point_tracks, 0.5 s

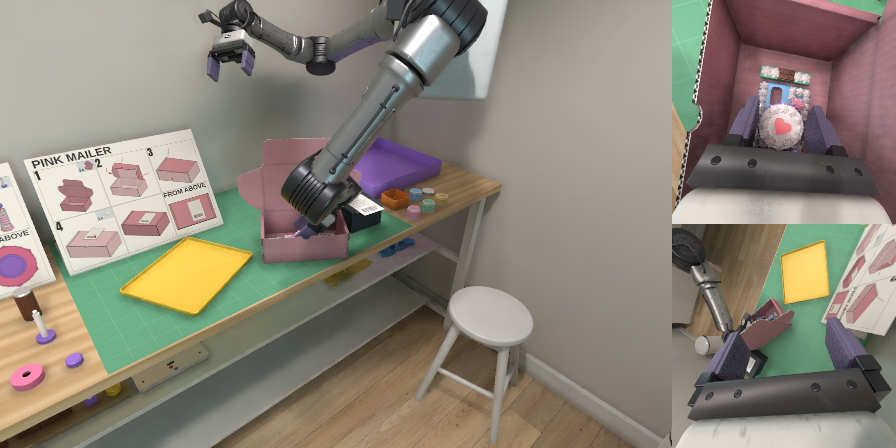R -283 -407 1091, -6 97 -24, -94 3 34, 94. L -97 20 1157, -70 67 27, -16 -51 84, 56. Base. Camera 664, 3 -86 -51
0: (233.7, 31.7, 1.120)
1: (247.1, 66.9, 1.072)
2: (210.6, 73.5, 1.110)
10: (330.1, 201.3, 1.124)
11: (299.5, 223.2, 1.189)
12: (301.9, 237.5, 1.125)
base: (0.000, 0.000, 0.000)

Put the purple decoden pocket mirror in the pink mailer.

0: (233.8, 31.7, 1.120)
1: (247.2, 66.9, 1.072)
2: (210.6, 73.6, 1.110)
10: (330.0, 202.2, 1.126)
11: (299.3, 222.8, 1.197)
12: (302.1, 239.8, 1.120)
